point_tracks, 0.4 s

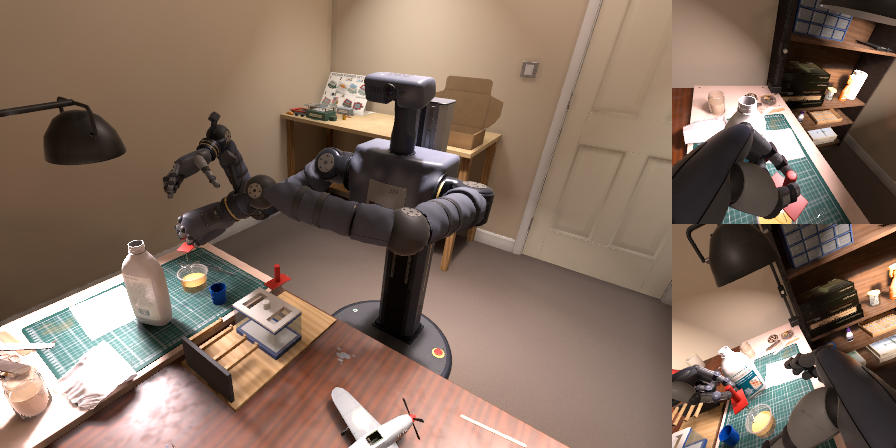R -382 -100 979, 35 83 -44, -90 16 -41, 96, tips 15 -12 123, 21 106 124, 4 106 125, -13 107 122, -28 104 102. L -346 17 850, -57 34 75, 68 -32 66, 2, tips 17 -33 124, 17 -57 126, 6 -44 65, -10 -42 57, -22 -41 53. Base. Camera 593, 4 -88 -47
0: (185.2, 152.6, 1.032)
1: (214.9, 183.3, 1.002)
2: (169.1, 188.2, 0.955)
3: (0.015, -0.012, 0.123)
4: (0.021, 0.106, 0.124)
5: (0.004, 0.106, 0.125)
6: (-0.013, 0.107, 0.122)
7: (-0.028, 0.104, 0.102)
10: (201.7, 212.0, 0.760)
11: (191.1, 228.9, 0.858)
12: (181.9, 232.1, 0.843)
13: (0.017, -0.033, 0.124)
14: (0.017, -0.057, 0.126)
15: (0.006, -0.044, 0.065)
16: (-0.010, -0.042, 0.057)
17: (-0.022, -0.041, 0.053)
base: (0.000, 0.000, 0.000)

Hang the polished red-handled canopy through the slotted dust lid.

0: (185.4, 152.5, 1.031)
1: (215.0, 183.3, 1.002)
2: (169.2, 188.2, 0.954)
10: (216.1, 210.9, 0.705)
11: (207.5, 227.7, 0.808)
12: (198.6, 230.3, 0.796)
13: (0.017, -0.042, 0.122)
14: (0.018, -0.048, 0.123)
16: (-0.010, -0.041, 0.058)
17: (-0.021, -0.041, 0.052)
